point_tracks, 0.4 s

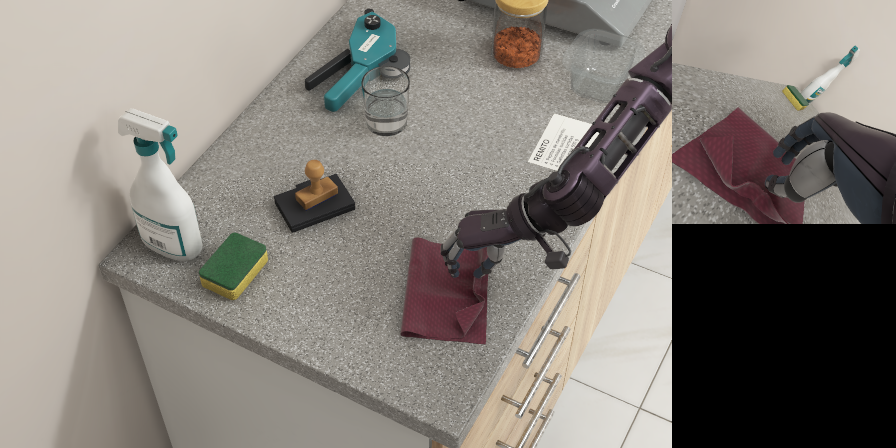R 188 65 1515, -16 64 76, -98 -20 -4, 20, tips 13 23 104, 20 56 106, 5 56 105, -8 34 55, -18 33 50. Camera 2144, -5 -66 -75
0: (488.7, 214.7, 1.424)
1: (480.1, 271.1, 1.515)
2: (452.7, 265.7, 1.514)
3: (0.013, 0.023, 0.104)
4: (0.020, 0.056, 0.106)
5: (0.005, 0.056, 0.105)
6: (-0.008, 0.034, 0.055)
7: (-0.018, 0.033, 0.050)

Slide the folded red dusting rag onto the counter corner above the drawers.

0: (443.6, 208.7, 1.410)
1: (453.4, 265.8, 1.499)
2: (425.0, 265.5, 1.501)
